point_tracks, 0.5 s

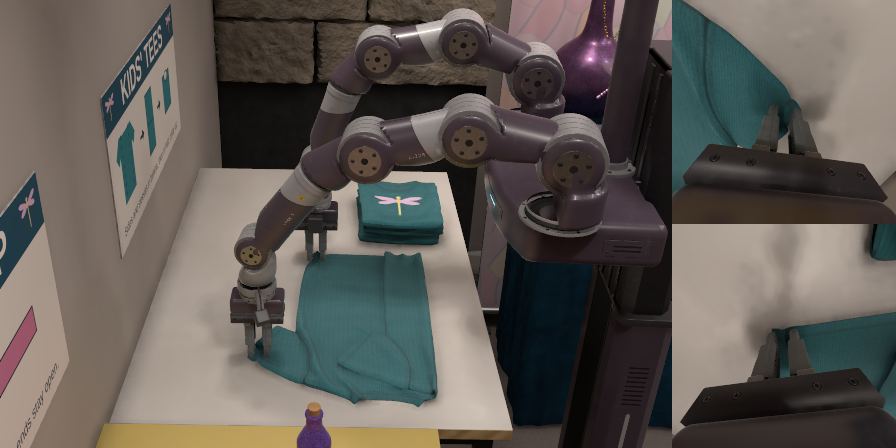R -44 67 1828, 0 87 49, 100 1 -1, 17. L -143 232 1529, -2 87 49, -100 -2 0, 19. Base. Camera 967, 2 -87 -49
0: (314.9, 205.3, 1.769)
1: (307.0, 252.7, 1.828)
2: (323.5, 252.8, 1.828)
10: (256.4, 293.8, 1.470)
11: (248.0, 346.7, 1.529)
12: (268.7, 347.1, 1.529)
base: (0.000, 0.000, 0.000)

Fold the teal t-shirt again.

0: (316.7, 205.9, 1.769)
1: (310.9, 253.3, 1.828)
2: (323.2, 253.4, 1.827)
10: (257.8, 294.2, 1.471)
11: (252.2, 347.1, 1.530)
12: (267.2, 347.4, 1.530)
